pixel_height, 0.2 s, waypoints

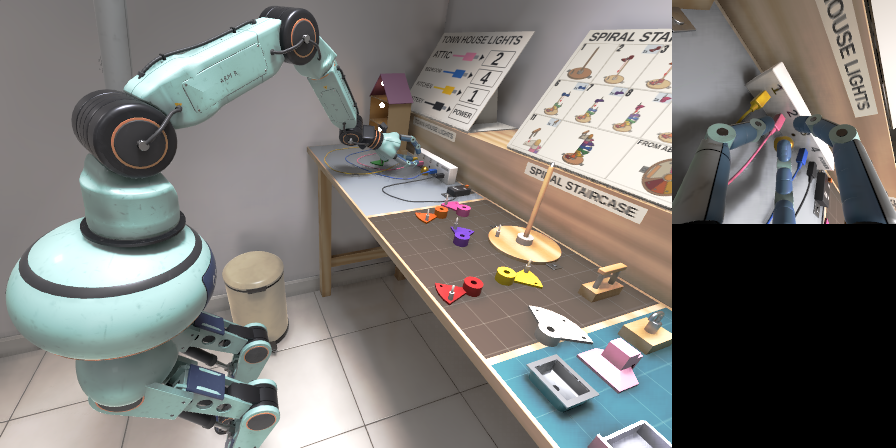R 267 343 1037, 87 42 26, 45 -46 -77, 26, tips 0 -21 147, 18 10 147, -18 11 147. Base. Camera 391, 1 51 86, 100 -1 0

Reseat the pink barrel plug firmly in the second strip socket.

R408152068499499505525t500483500i515509500m485508500
